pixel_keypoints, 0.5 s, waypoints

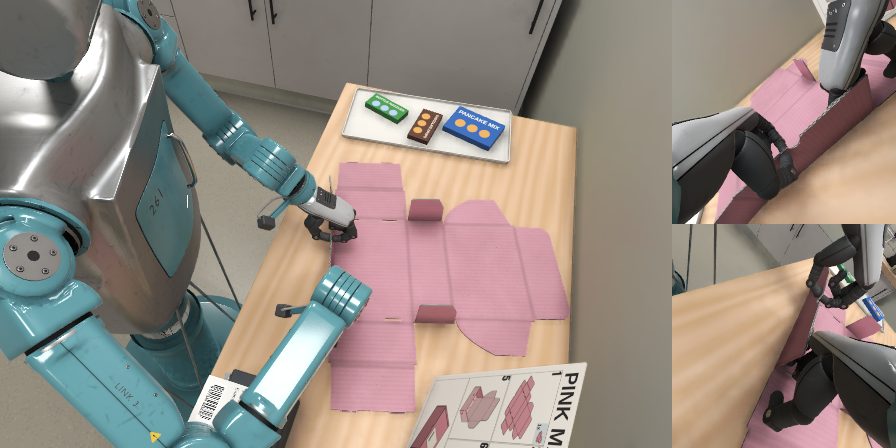R 0 185 892, -5 77 64, 17 -62 77, 28, tips 16 17 106, 16 77 108, 6 44 75. L -3 32 953, 1 59 81, -100 -4 5, 0, tips 18 -36 105, 20 -50 106, 6 -45 62. Base. Camera 848, 0 -58 -81

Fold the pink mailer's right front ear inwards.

R518623459514710460517672466t500500500i500500500m500500500 L497471507491526507504526507t502483490i503514490m500500500 B500500500
